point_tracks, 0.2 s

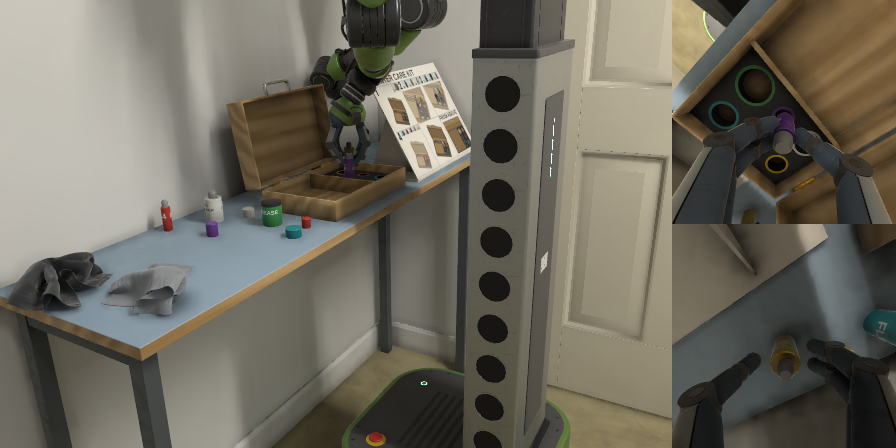R 39 -220 1828, 4 94 33, -85 20 -49, 50, tips 0 -34 146, 12 33 147, -12 33 147. L 32 -162 1550, 4 94 33, -98 11 -17, 15, tips 0 18 145, 12 -14 147, -12 -14 147. Base. Camera 443, -4 -94 -33
0: (347.0, 107.3, 1.789)
1: (358.3, 146.5, 1.845)
2: (338.3, 150.0, 1.811)
3: (0.000, -0.034, 0.146)
4: (0.012, 0.033, 0.147)
5: (-0.012, 0.033, 0.147)
10: (346.1, 110.0, 1.510)
11: (341.1, 158.9, 1.547)
12: (354.9, 157.6, 1.553)
13: (0.000, 0.018, 0.145)
14: (0.012, -0.014, 0.147)
15: (-0.012, -0.014, 0.147)
base: (0.000, 0.000, 0.000)

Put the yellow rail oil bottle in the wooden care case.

0: (347.0, 107.3, 1.789)
1: (358.1, 146.6, 1.845)
2: (338.6, 150.0, 1.812)
3: (0.000, -0.032, 0.146)
4: (0.012, 0.031, 0.147)
5: (-0.012, 0.031, 0.147)
10: (346.0, 110.6, 1.511)
11: (343.9, 159.1, 1.549)
12: (351.9, 158.4, 1.552)
13: (0.000, 0.006, 0.140)
14: (0.012, -0.003, 0.143)
15: (-0.012, -0.003, 0.142)
